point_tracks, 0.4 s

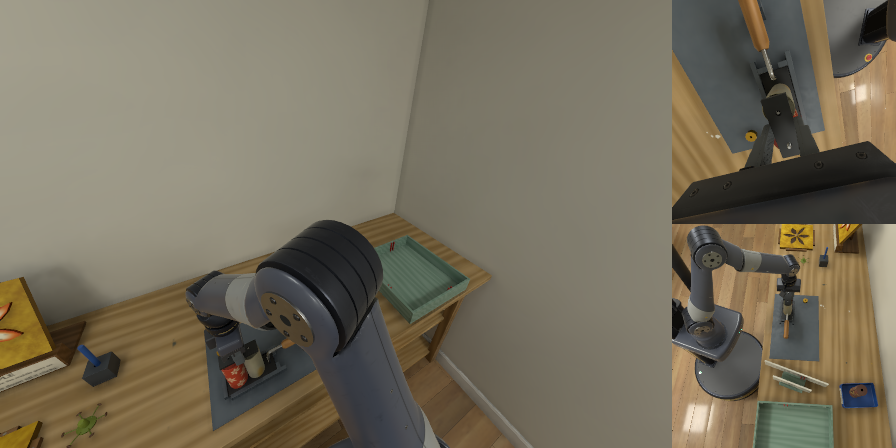R -247 324 566, 0 84 55, 50 47 -73, 31. Base. Camera 1529, 0 -84 -55
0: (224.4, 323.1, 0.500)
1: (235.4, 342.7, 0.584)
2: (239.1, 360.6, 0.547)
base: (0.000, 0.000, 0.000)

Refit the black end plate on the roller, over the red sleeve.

0: (225.2, 324.2, 0.503)
1: (236.2, 345.2, 0.583)
2: (239.1, 359.5, 0.553)
